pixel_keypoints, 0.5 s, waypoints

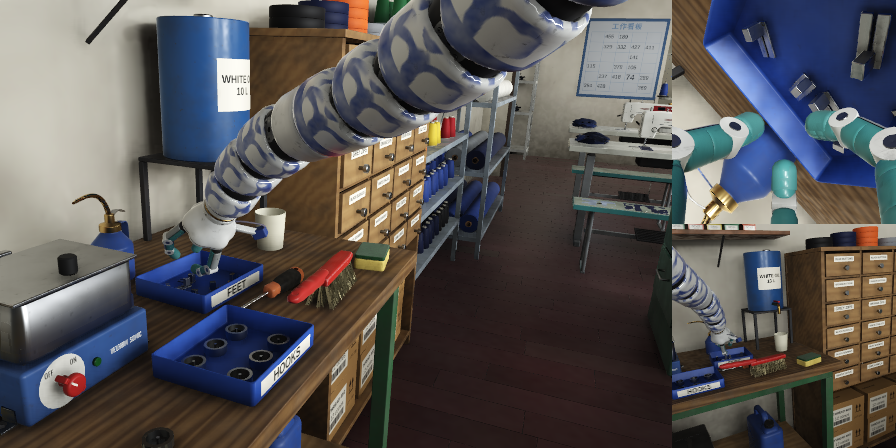R -269 58 990, -50 53 68, -33 61 -72, 32, tips 0 -23 146, 21 12 147, -21 12 146. Camera 412, 4 -96 -28

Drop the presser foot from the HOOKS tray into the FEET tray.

R386434451368482454355505457t500500500i500500500m500500500
